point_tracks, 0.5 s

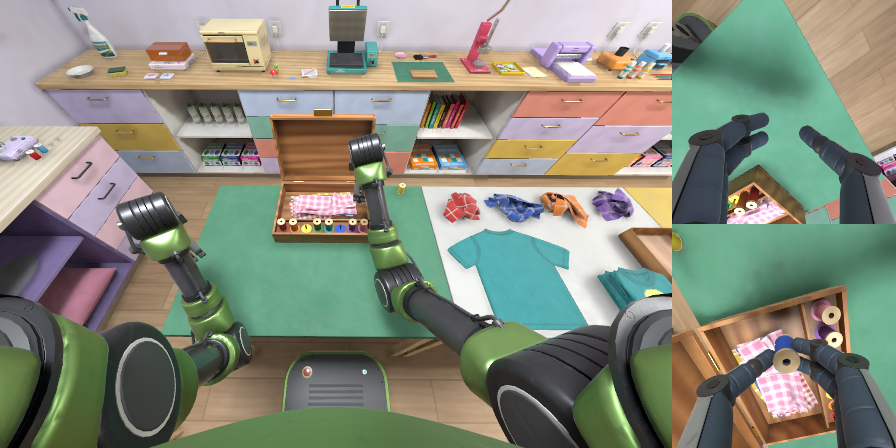R 84 -103 789, -1 59 81, -18 79 -58, 16, tips 0 -17 144, 12 17 146, -12 16 146. L -403 72 644, 0 57 82, -74 -55 38, 33, tips 0 26 145, 12 -25 146, -12 -24 146. Base. Head 0 55. Camera 1533, 0 -57 -82
0: (363.2, 165.0, 0.693)
1: (360.1, 189.1, 0.800)
2: (358.8, 196.6, 0.779)
3: (0.000, -0.017, 0.144)
4: (0.012, 0.017, 0.146)
5: (-0.012, 0.016, 0.146)
10: (165.0, 224.7, 0.545)
11: (186.2, 243.4, 0.654)
12: (195.8, 254.7, 0.634)
13: (0.000, 0.026, 0.145)
14: (0.012, -0.025, 0.146)
15: (-0.012, -0.024, 0.146)
base: (0.000, 0.000, 0.000)
head: (-0.002, 0.962)

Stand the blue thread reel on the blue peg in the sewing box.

0: (341.5, 186.2, 0.671)
1: (340.4, 210.3, 0.773)
2: (340.0, 215.2, 0.760)
3: (0.000, -0.007, 0.141)
4: (0.012, 0.007, 0.142)
5: (-0.012, 0.009, 0.143)
10: (164.9, 224.8, 0.545)
11: (186.1, 243.4, 0.654)
12: (195.8, 254.7, 0.634)
head: (-0.002, 0.960)
